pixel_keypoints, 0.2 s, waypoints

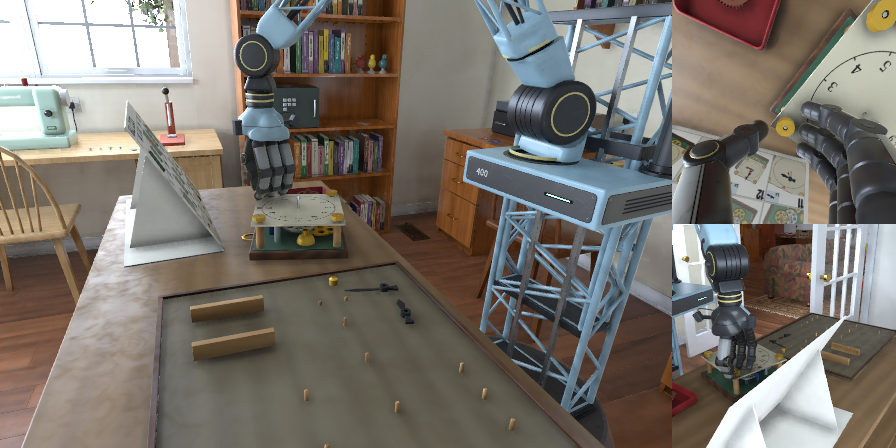R -166 -90 985, -2 92 38, 63 31 -71, 38, tips 0 -32 176, 30 29 178, 0 29 178, -30 29 178. Base. Camera 396, 2 -93 -38

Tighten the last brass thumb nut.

R425364501419440491436445511t500506500i500493500m500494500r500494500 B500500500
